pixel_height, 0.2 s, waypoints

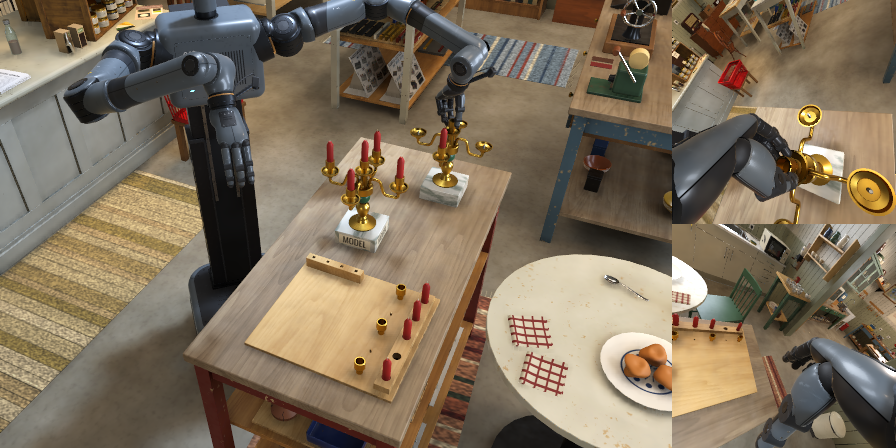R -222 782 1173, 0 100 0, 31 0 -95, 96, tips 17 -13 122, 29 106 123, 6 107 125, -18 107 121. L 362 934 1646, 11 96 -26, 37 -28 -89, 21, tips 18 -28 123, 25 -66 124, 6 -65 124, -14 -43 56. Base. Camera 1205, 0 63 78, 100 0 0

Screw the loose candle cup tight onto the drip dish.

R240164424500500500500t500500500 L452121271500554499485t500488497i500504499m500503499r500501501 B500500500
